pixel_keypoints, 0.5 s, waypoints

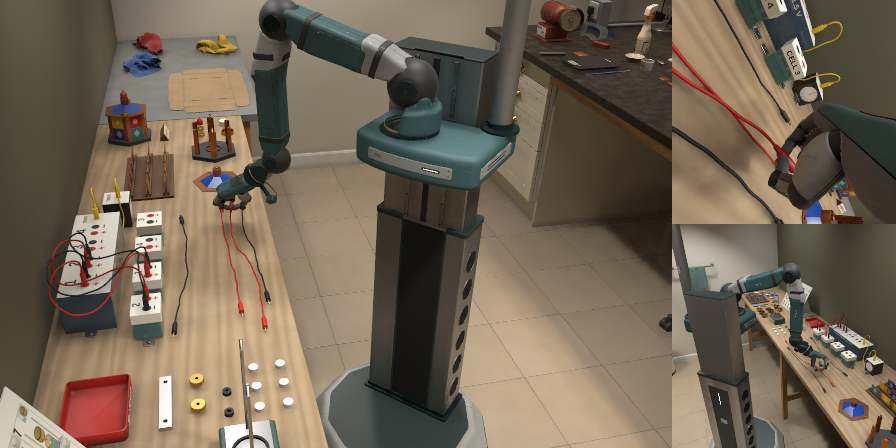R -293 -41 1853, -13 57 81, -99 -4 -14, 0, tips 18 37 105, 18 57 108, 7 45 63. Base. Camera 947, 1 -86 -50

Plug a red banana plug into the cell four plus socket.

R390410465387464455379460456t502511493i503488492m499501499 B500500500
